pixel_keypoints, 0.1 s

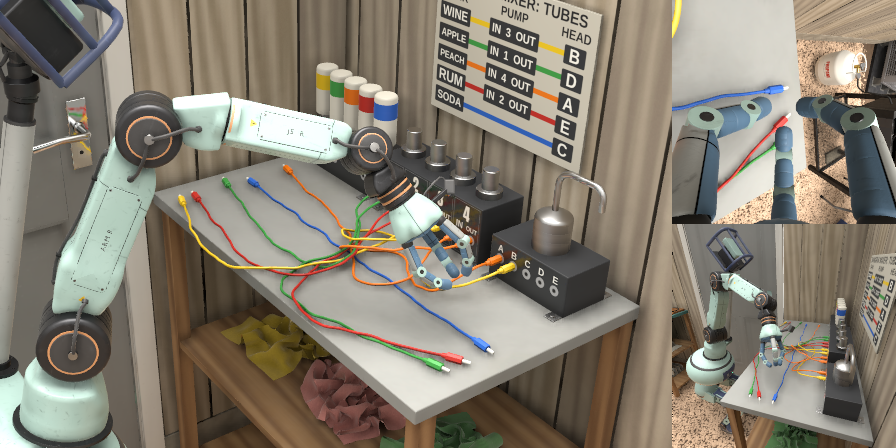R 195 82 1640, 59 80 13, -1 17 -99, 27, tips 0 -22 146, 18 11 146, -18 11 147. Base. Camera 975, 1 -88 -48

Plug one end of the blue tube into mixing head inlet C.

R578497507618583498616591501i500500500m499500500
